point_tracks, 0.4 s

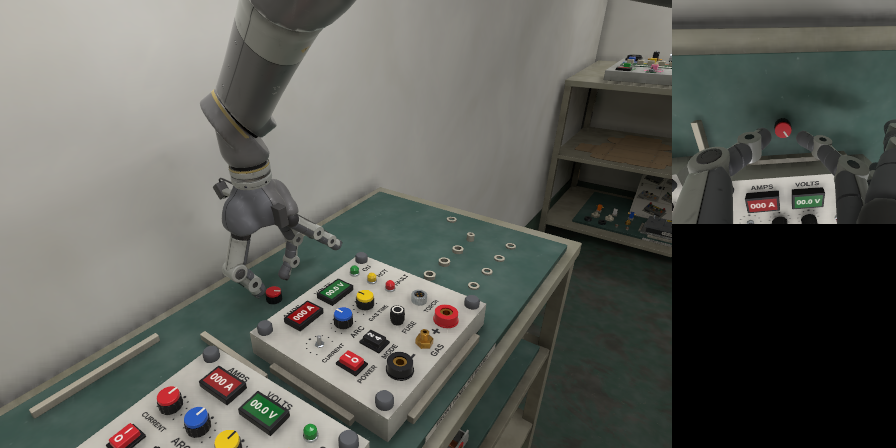R -108 87 767, 8 86 51, 70 -41 58, 33, tips 0 -29 176, 30 124 157, 0 27 178, -30 125 157. Base. Camera 501, -5 -88 -48
0: (257.7, 212.7, 0.706)
1: (257.2, 282.9, 0.752)
2: (282.3, 267.6, 0.783)
3: (0.000, -0.029, 0.176)
4: (0.030, 0.124, 0.157)
5: (0.000, 0.027, 0.178)
6: (-0.030, 0.125, 0.157)
base: (0.000, 0.000, 0.000)

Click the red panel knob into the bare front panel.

0: (259.1, 223.1, 0.715)
1: (260.1, 290.8, 0.762)
2: (281.8, 277.4, 0.789)
3: (0.000, -0.025, 0.175)
4: (0.030, 0.122, 0.159)
5: (0.000, 0.022, 0.177)
6: (-0.030, 0.123, 0.159)
